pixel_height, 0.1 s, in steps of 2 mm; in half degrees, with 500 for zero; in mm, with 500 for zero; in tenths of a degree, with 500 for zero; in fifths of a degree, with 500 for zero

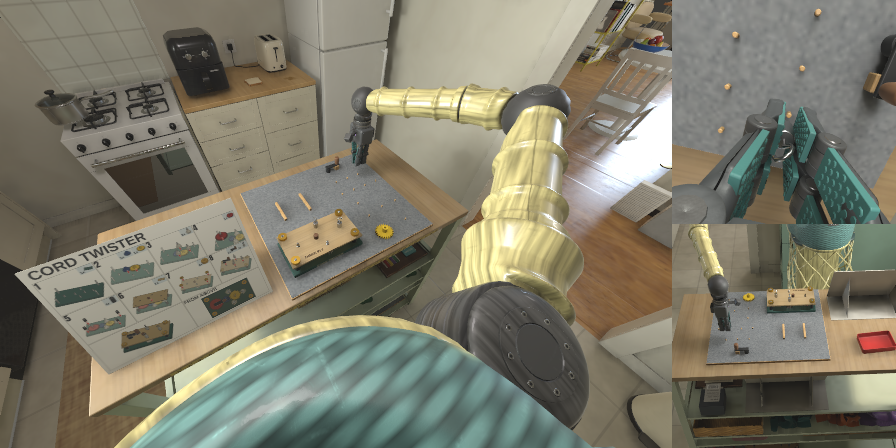R 94 594 847, 0 100 -1, -47 1 88, 11. Base. Head -36 50. Camera 1592, 0 76 65, 100 0 0

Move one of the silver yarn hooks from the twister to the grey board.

R359158498501496499489 B500500500
